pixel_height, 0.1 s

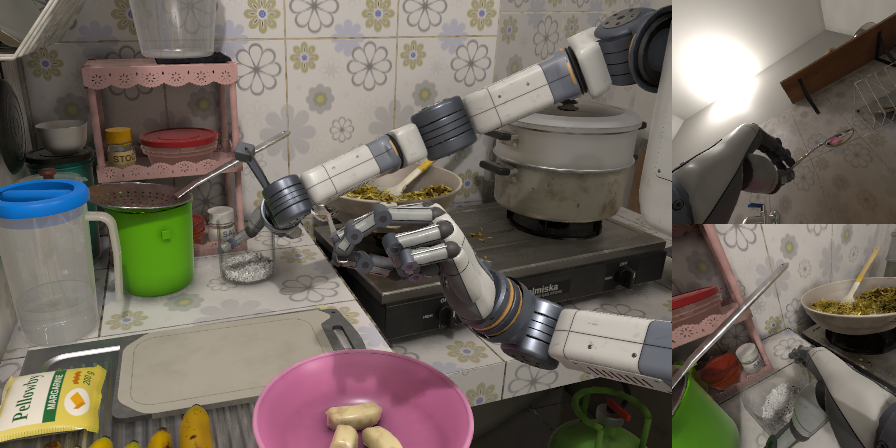R -155 379 952, -66 67 35, 47 0 88, 96, tips 15 -27 115, 21 119 116, 4 119 117, -12 120 114, -28 116 93. L 11 206 484, -98 1 -17, -1 99 10, 0, tips 15 -40 125, 24 -54 125, 6 -53 125, -10 -43 56, -22 -41 51. Camera 455, 0 35 94, 100 0 0

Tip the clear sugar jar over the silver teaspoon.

R245237073t500501501i500498501m500500500r500500500l500501499 L346248249t501490497i499504499m500506497r500501500l500500500
